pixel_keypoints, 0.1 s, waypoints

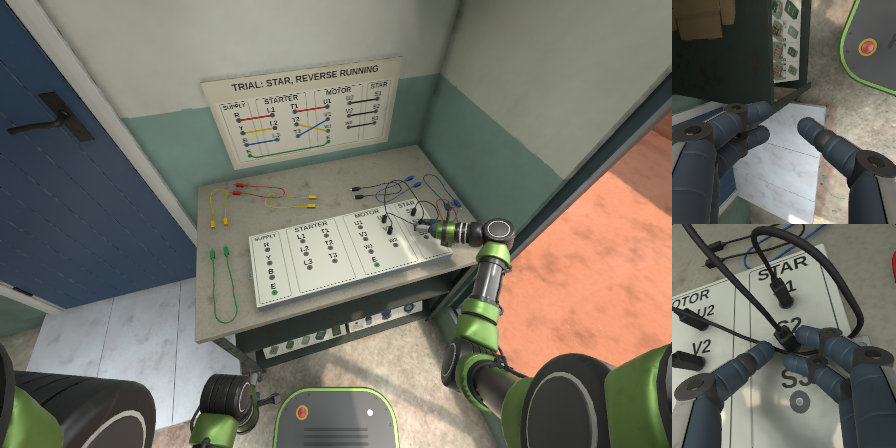R 285 4 889, -33 -14 93, 94 -5 33, 12, tips 0 -17 145, 12 18 147, -12 6 143. L -220 450 732, -7 20 98, 16 97 -18, 22, tips 0 20 145, 12 -19 146, -12 -19 146. Base. Head 0 53. Camera 1550, 0 -60 -80

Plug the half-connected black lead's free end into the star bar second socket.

R610508499578499496590499503t500492501i500502499m500520505 L408776499420759498419729500t500499500i500499500m500499500 B500500500 E499500
